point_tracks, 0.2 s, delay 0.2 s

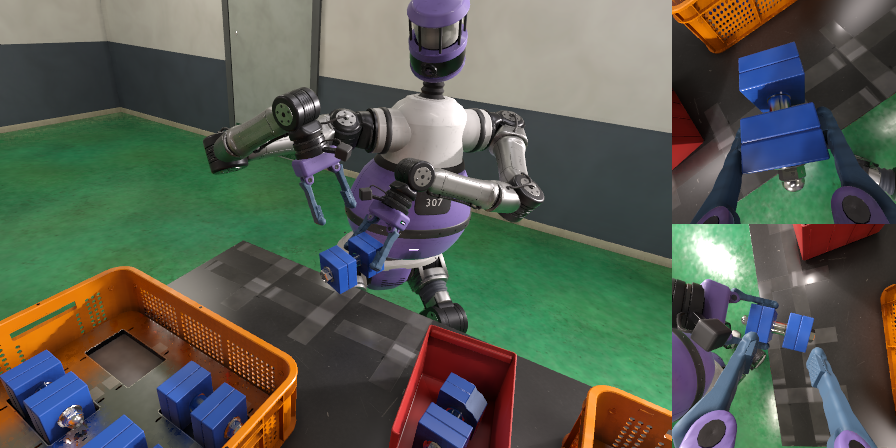R -4 -30 817, 34 88 33, -80 45 -39, 62. L 61 68 890, -53 85 5, -59 -42 69, 76. Camera 622, 6 -88 -48
0: (312.4, 152.9, 0.778)
1: (349.0, 199.5, 0.833)
2: (316.9, 217.0, 0.801)
10: (391.5, 207.7, 0.884)
11: (349.2, 243.7, 0.923)
12: (376.8, 263.8, 0.858)

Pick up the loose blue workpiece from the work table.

0: (312.4, 152.8, 0.778)
1: (349.1, 199.4, 0.833)
2: (317.0, 216.9, 0.801)
10: (398.7, 186.1, 0.865)
11: (359.4, 225.8, 0.910)
12: (384.6, 243.0, 0.851)
